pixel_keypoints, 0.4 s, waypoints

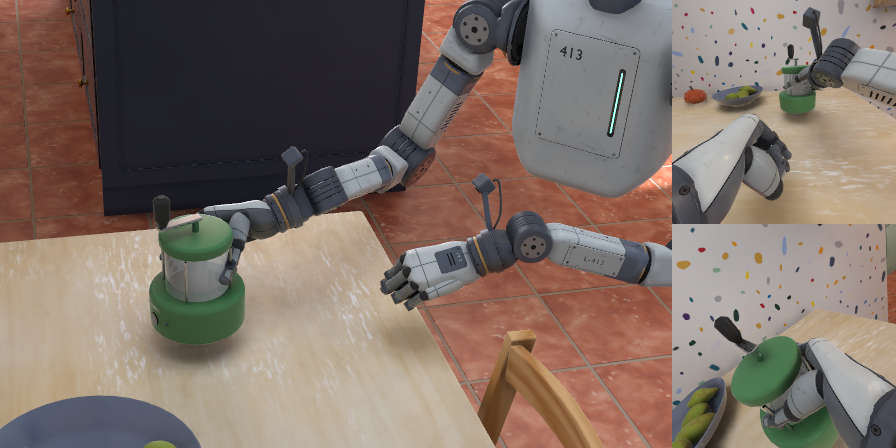R -201 58 1595, -46 74 -49, -88 -28 39, 83, tips 13 -5 124, 19 93 126, 3 93 125, -14 93 122, -28 105 102. L 80 95 1671, -58 47 67, 76 1 65, 0, tips 21 -44 81, 17 -51 124, 6 -44 75, -10 -40 66, -22 -38 60. Camera 1747, 6 -86 -51

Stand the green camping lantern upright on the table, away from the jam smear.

R398443520407546523348533506t503541500i500473499m501486499r501491500l500498501 L595541503548592503538593503t500500500i497501499m500500500r500500500l500500500
